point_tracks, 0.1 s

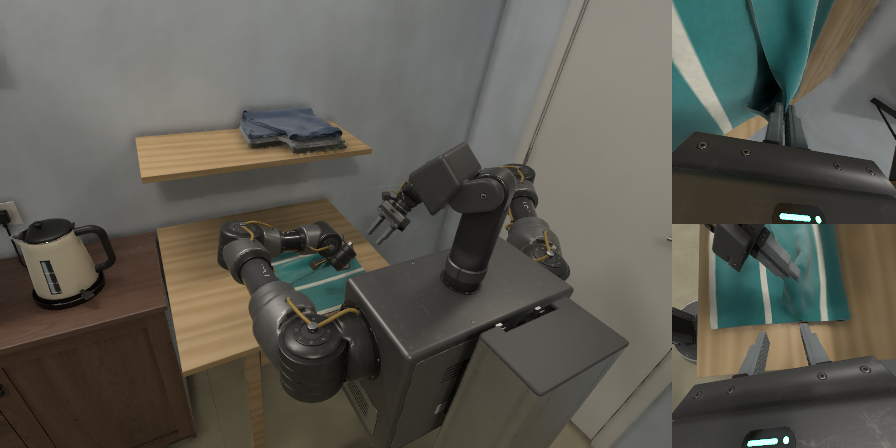R 134 42 1251, -63 74 21, -52 -61 61, 44. L 11 92 1242, 0 3 100, -22 -98 3, 5. Base. Camera 1623, 7 -84 -54
0: (397.4, 209.0, 1.226)
1: (379.5, 241.2, 1.231)
2: (368.8, 229.5, 1.270)
10: (338.5, 251.8, 1.122)
11: (337.3, 246.4, 1.242)
12: (338.9, 253.5, 1.242)
base: (0.000, 0.000, 0.000)

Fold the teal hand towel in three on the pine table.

0: (398.0, 209.5, 1.224)
1: (380.0, 241.7, 1.230)
2: (369.3, 230.0, 1.269)
10: (338.5, 251.9, 1.122)
11: (337.3, 246.7, 1.242)
12: (338.8, 253.5, 1.242)
